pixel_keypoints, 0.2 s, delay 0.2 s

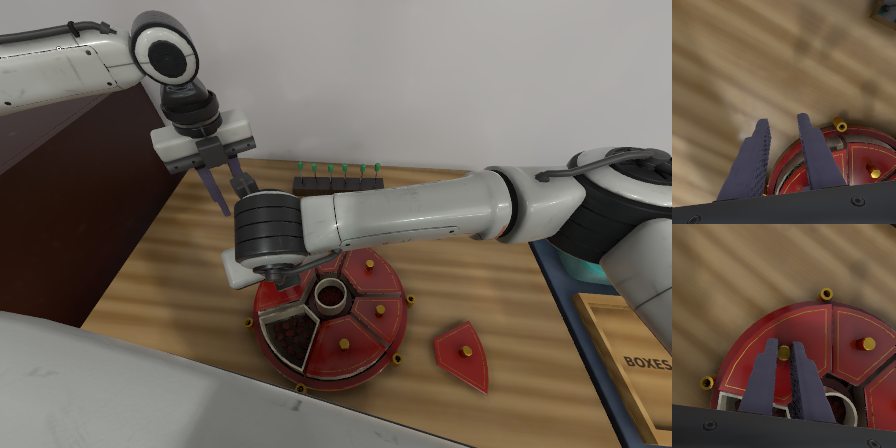R -98 82 474, -16 29 94, 92 -31 25, 15. L -194 -38 494, 0 62 78, 86 -40 31, 30. Base. Head 14 52. Camera 1271, 0 -62 -78

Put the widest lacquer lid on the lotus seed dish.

R443551508439570509453563504 L376391500 B500500500
